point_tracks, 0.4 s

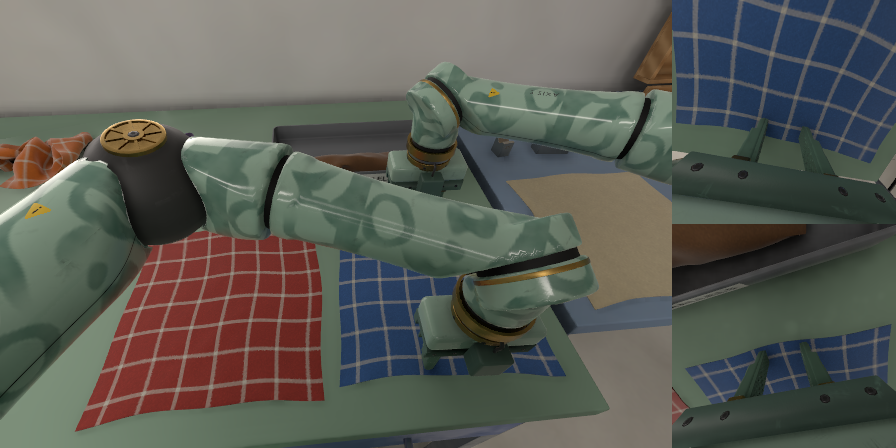R 139 -19 567, 1 66 75, 100 -4 2, 44. L 144 167 399, 0 66 75, 100 -4 4, 44. Base. Head -5 48. Camera 1282, 0 -67 -74
0: (426.8, 157.0, 0.477)
1: (395.2, 212.9, 0.566)
2: (430.9, 211.4, 0.567)
10: (482.7, 312.9, 0.309)
11: (474.5, 354.7, 0.400)
12: (424.1, 357.5, 0.398)
base: (0.000, 0.000, 0.000)
head: (-0.088, 0.838)

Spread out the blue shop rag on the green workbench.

0: (426.1, 159.2, 0.479)
1: (394.9, 214.5, 0.568)
2: (430.6, 213.0, 0.570)
10: (481.1, 314.5, 0.313)
11: (473.3, 355.5, 0.404)
12: (423.4, 358.3, 0.402)
